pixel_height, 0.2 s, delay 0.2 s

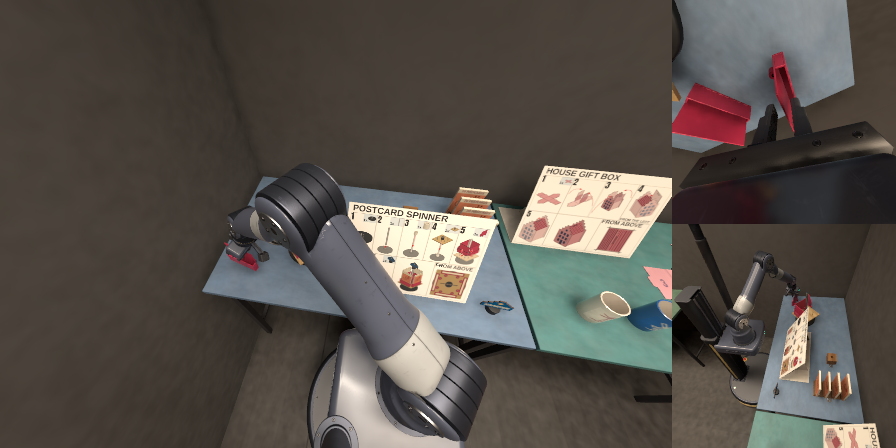R -308 673 393, -34 93 16, -42 0 -91, 22. Base. Head 10 53. Camera 772, 0 80 60, 100 0 0

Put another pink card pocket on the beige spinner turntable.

R243254065500500500500 B500500500
